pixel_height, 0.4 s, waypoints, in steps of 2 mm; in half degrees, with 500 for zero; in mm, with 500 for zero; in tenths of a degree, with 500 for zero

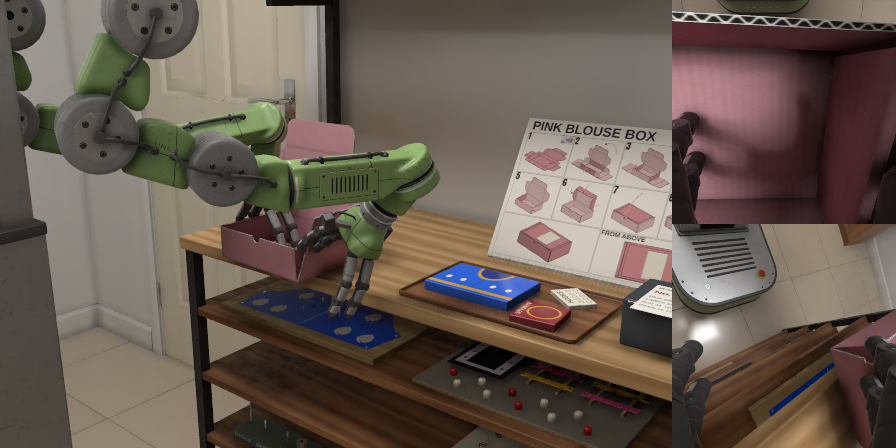R -24 445 1220, -55 79 28, -36 -52 77, 126, tips 18 -74 146, 18 74 146, -18 75 146, -18 -74 147. L -154 469 1484, -4 100 3, -72 -5 69, 126, tips 18 74 146, 18 -76 146, -18 -77 146, -18 74 146. Base. Camera 1266, 0 28 96, 100 1 0

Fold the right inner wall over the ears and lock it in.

R329253427495485486500t500499500i500500500m500512494r500500500 L262251391504499507493t500499500i500514505m500517506r500500501 B500500500
